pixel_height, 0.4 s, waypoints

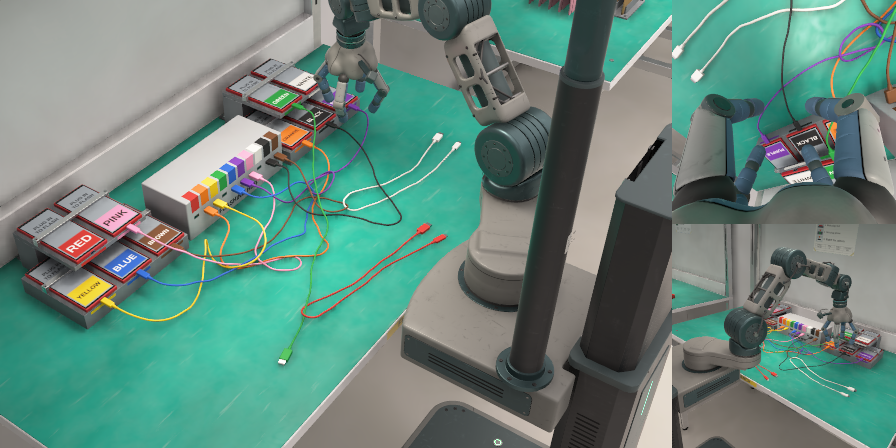R 31 1071 1687, 2 99 14, -93 -3 36, 79, tips 0 -48 158, 50 0 158, 0 50 158, -52 0 158. Base. Camera 1201, 0 64 77, 100 0 0

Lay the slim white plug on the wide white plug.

R365100130498567501461t500521500i480500500m500480500r520500500 B500500500
